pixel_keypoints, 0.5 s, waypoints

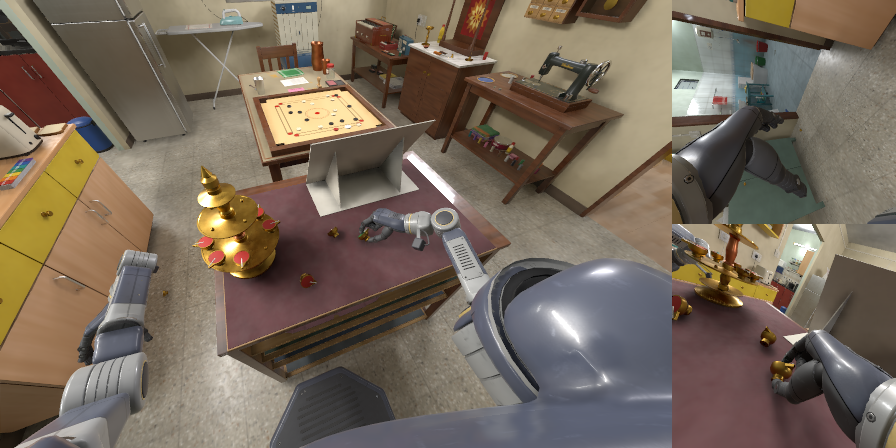R 100 36 726, -49 52 70, -72 -70 1, 12, tips 15 28 124, 15 65 125, 7 45 62, -10 43 56, -22 41 51. L -576 328 606, 21 96 20, 94 -25 22, 96, tips 15 12 123, 21 -106 124, 4 -106 125, -13 -107 122, -28 -104 102. Base. Head -20 50. Camera 1438, 0 -64 -77

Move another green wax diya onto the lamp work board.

R554485501534522500525509501t500496500i500504500m500500500r500500500l501499500 L269621500 B500500500 E500500
